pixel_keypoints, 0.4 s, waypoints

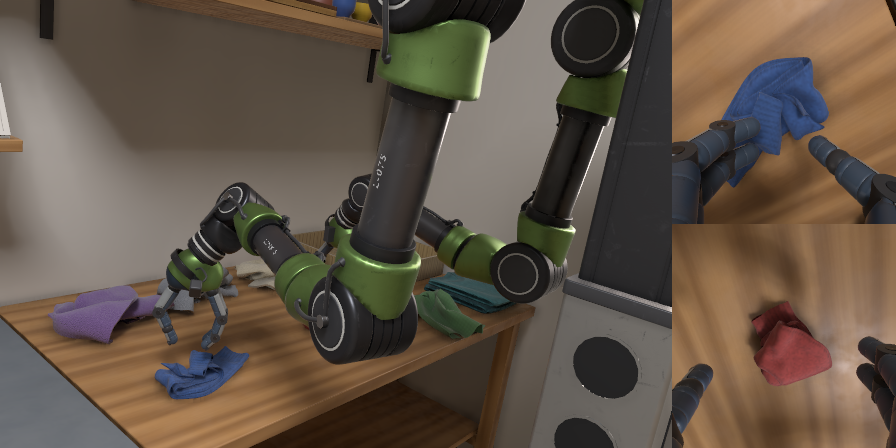R -2 132 1311, -14 96 24, 63 27 -73, 116, tips 0 -67 145, 12 67 147, -12 67 147. L -245 189 1017, -13 96 23, -98 -9 -16, 39, tips 0 28 146, 12 -27 147, -12 -27 147. Base. Camera 533, 13 -96 -23

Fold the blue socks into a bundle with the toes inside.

R506510501480575499518604502t500501500i500500500m500500500 L360585511340683512367686509t500494500i500504500m500505500 B501500500
